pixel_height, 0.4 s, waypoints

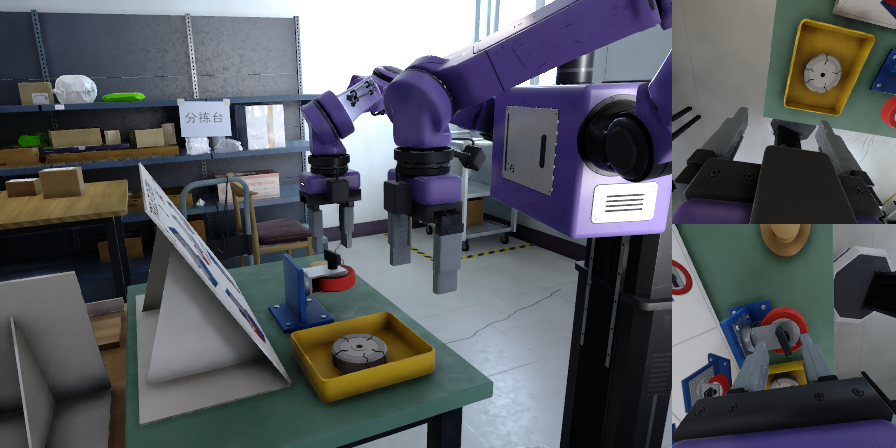R -16 256 803, 0 100 0, 93 0 37, 44. L 100 222 574, 0 100 0, -38 -1 92, 94. Camera 385, -1 27 96, 100 3 0

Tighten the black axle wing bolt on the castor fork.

R334204183500500500550 L420267163500501499500
